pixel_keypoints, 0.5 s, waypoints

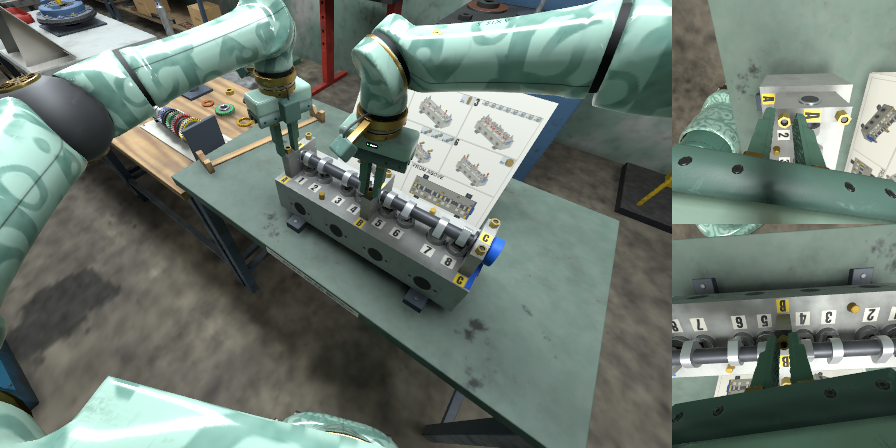R 63 -65 488, 0 61 79, -89 -37 28, 12. L -102 -162 565, 0 62 79, 79 -49 38, 22. Base. Head 12 52. Camera 532, 0 -61 -79

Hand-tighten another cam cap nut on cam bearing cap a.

R542356503534451498533439505 L441296498450374507451392490 B500500500 E499500
